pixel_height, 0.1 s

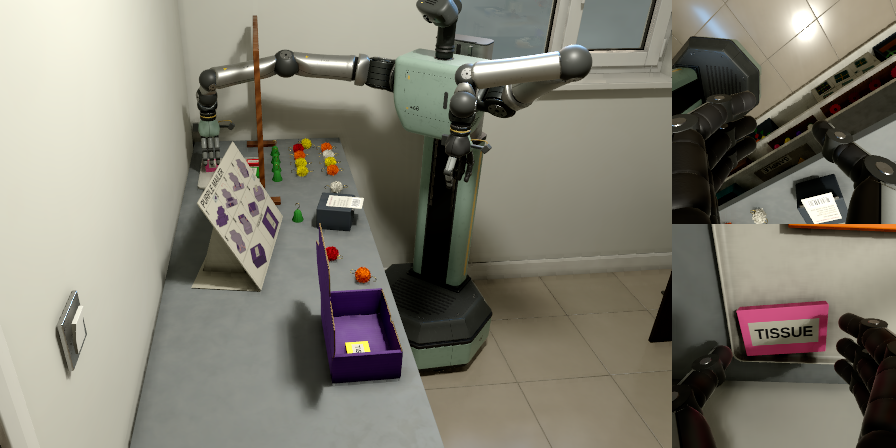R -466 927 2175, -2 100 0, 23 1 -97, 93, tips 0 -56 145, 23 54 147, 0 54 147, -23 54 147. L 370 784 1681, 1 100 0, -57 0 -82, 49, tips 0 34 145, 23 -33 146, 0 -32 146, -23 -32 146. Base. Camera 981, 1 49 87, 100 -1 0

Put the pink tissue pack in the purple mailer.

R210156049499500499501t500500500i500500500m500500500r500500500 L454178197500500500501t500500500i500500500m500501500r500500500 B500500500
